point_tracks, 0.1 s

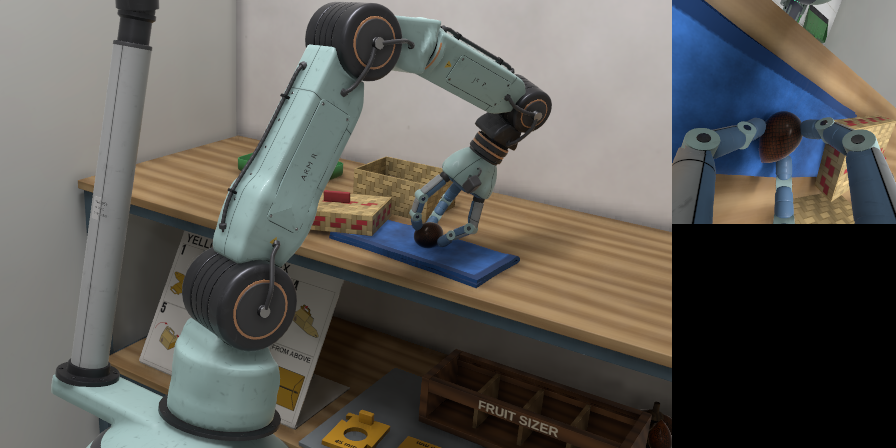R 160 7 1443, -54 79 29, -66 -61 45, 40, tips 0 -29 146, 23 14 146, -24 14 146. Base. Camera 536, 4 -94 -34
0: (472.0, 169.1, 1.408)
1: (443.1, 238.1, 1.429)
2: (418.0, 216.4, 1.456)
3: (0.000, -0.029, 0.146)
4: (0.023, 0.014, 0.146)
5: (-0.024, 0.014, 0.146)
base: (0.000, 0.000, 0.000)

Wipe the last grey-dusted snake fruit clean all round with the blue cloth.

0: (478.9, 170.9, 1.428)
1: (443.2, 235.3, 1.435)
2: (424.5, 219.4, 1.456)
3: (0.000, -0.019, 0.143)
4: (0.011, 0.005, 0.140)
5: (-0.013, 0.007, 0.141)
